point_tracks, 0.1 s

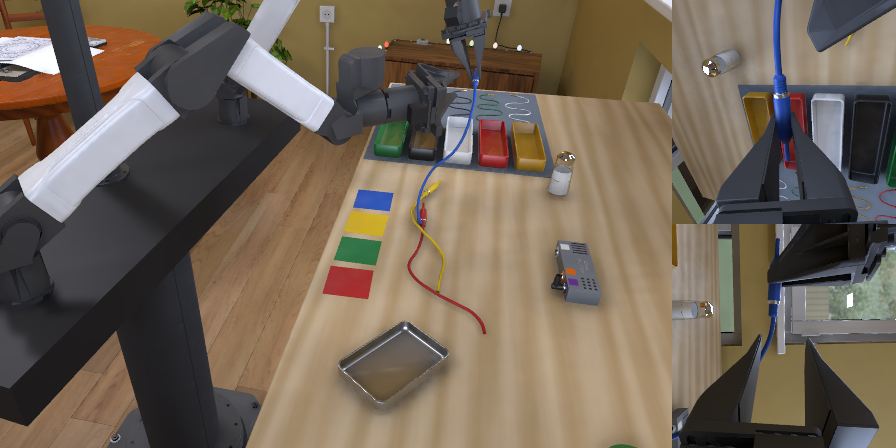R 203 -245 957, 96 -18 20, -1 -78 -63, 37. L 256 -276 1006, 31 84 45, -92 15 36, 12. Camera 541, 1 -84 -55
0: (385.9, 92.6, 0.933)
1: (448.6, 98.5, 0.975)
2: (452.5, 67.8, 0.939)
10: (460.0, 7.0, 0.952)
11: (465.0, 75.3, 1.012)
12: (482.5, 70.9, 1.000)

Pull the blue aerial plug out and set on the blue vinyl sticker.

0: (391.0, 90.4, 0.941)
1: (453.2, 96.3, 0.982)
2: (457.1, 65.8, 0.946)
10: (459.8, 3.2, 0.950)
11: (468.0, 71.0, 1.008)
12: (480.0, 67.9, 1.000)
